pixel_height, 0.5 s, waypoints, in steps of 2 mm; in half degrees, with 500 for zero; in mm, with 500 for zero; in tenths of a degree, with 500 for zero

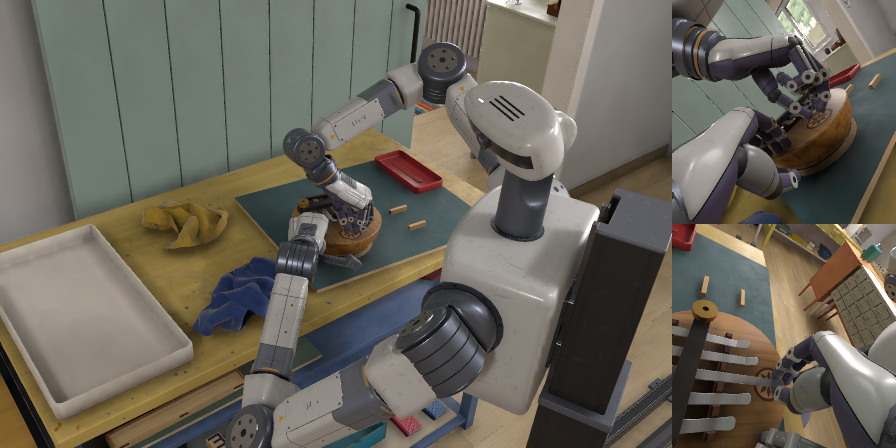R 66 844 1247, 0 100 0, 100 0 4, 5, tips 15 36 124, 24 56 125, 6 56 126, -10 41 64, -21 39 59. L -3 870 1212, 7 81 59, -10 59 -80, 30, tips 15 -24 124, 21 -69 125, 4 -69 125, -12 -70 122, -27 -72 109. Base. Camera 1748, 2 56 83, 100 -4 0

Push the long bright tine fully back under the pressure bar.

R350224451500500500495t501504499i500500500m500498499r500500499l501500498 L317246435498500499496t500500499i500500501m500507498r500500500l500500500 B500499500
